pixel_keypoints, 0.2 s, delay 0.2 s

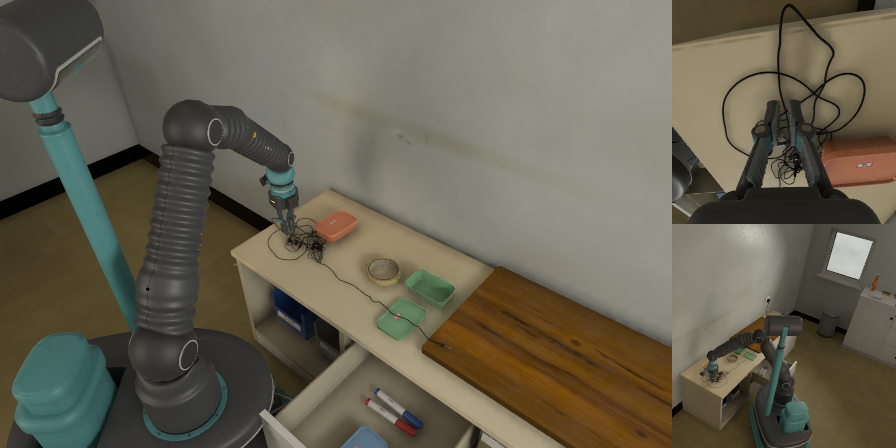R -140 9 1397, 5 79 61, 74 -44 51, 9. Camera 1282, -4 -79 -61

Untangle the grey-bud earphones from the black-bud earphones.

R447457505446513503456504506
